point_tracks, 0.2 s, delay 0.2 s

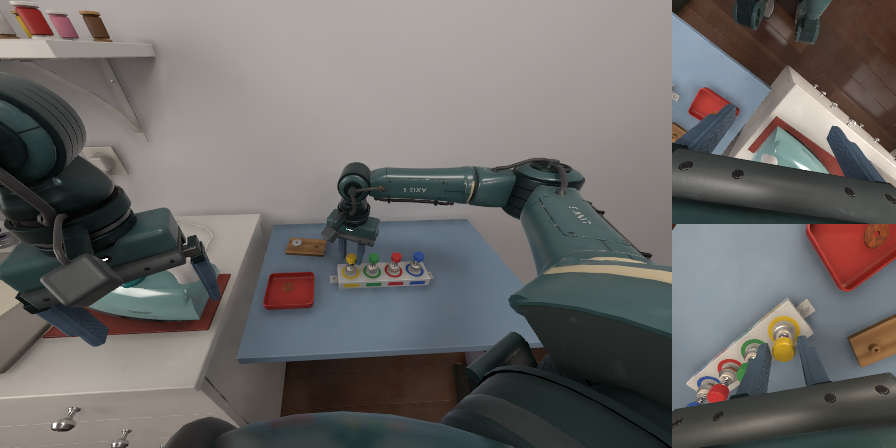R 39 83 564, 1 79 61, -92 -23 31, 32. L -215 104 273, 0 80 61, -88 29 -38, 110. Base. Camera 495, 0 -80 -61
0: (352.3, 217.4, 0.491)
1: (360.3, 258.8, 0.556)
2: (340.7, 253.0, 0.572)
10: (93.7, 232.4, 0.200)
11: (88.9, 333.8, 0.248)
12: (215.8, 287.1, 0.297)
base: (0.000, 0.000, 0.000)

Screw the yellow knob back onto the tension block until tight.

0: (352.5, 217.2, 0.491)
1: (360.0, 253.4, 0.571)
2: (340.6, 258.3, 0.558)
10: (94.0, 232.3, 0.200)
11: (89.2, 333.6, 0.248)
12: (216.0, 287.0, 0.297)
